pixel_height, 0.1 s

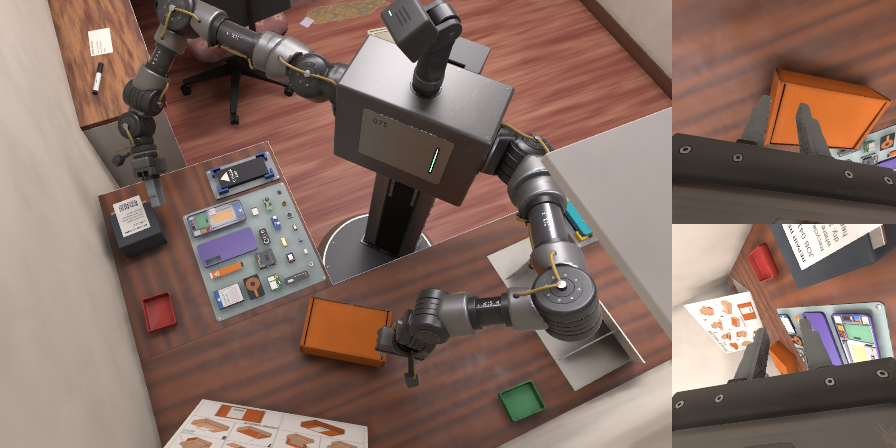R -446 1209 681, 23 56 -79, 0 82 58, 36. L 168 1208 279, -14 99 2, -97 -15 17, 30. Base. Camera 1352, 3 89 46, 100 -3 0

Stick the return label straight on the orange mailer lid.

R143190139487499503500 L390352144500500500500 B500500500
